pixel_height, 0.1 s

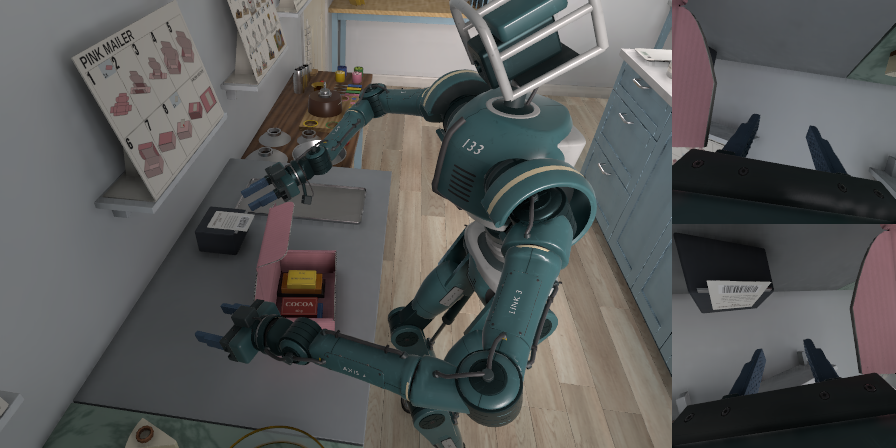R -222 695 982, -85 31 -42, 44 0 -90, 54. L -228 696 574, -84 31 45, -46 2 -89, 65. Base. Camera 869, 0 62 78, 100 0 0

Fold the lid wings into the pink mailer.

R254200176500501500500 L222315175500500500489
